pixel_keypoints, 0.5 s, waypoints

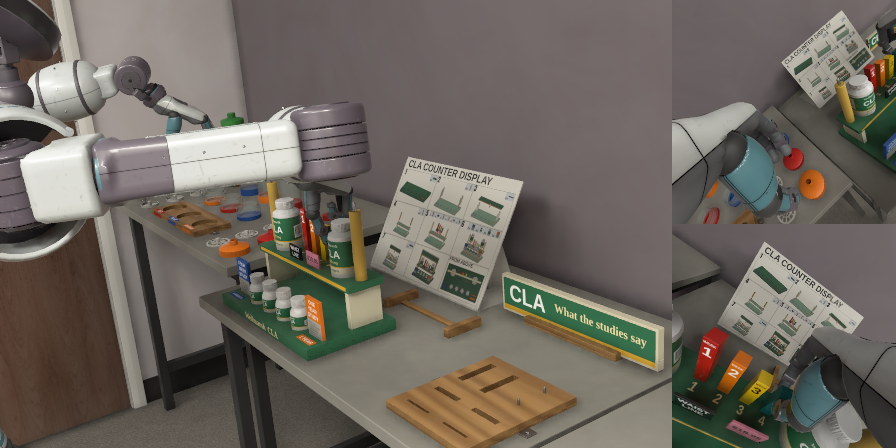R -4 23 1809, 12 95 28, 87 -24 43, 5, tips 22 39 153, 25 73 155, 9 56 78. L -361 -170 2096, 10 95 29, -95 18 -25, 48, tips 22 -23 153, 34 -92 155, 9 -92 154. Base. Camera 744, -10 -95 -29

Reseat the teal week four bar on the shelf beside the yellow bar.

R490439501494519502501516500t504522493i502479492m500500500 L351330501345402500374396501t500500500i499500500m500499500 B500500500
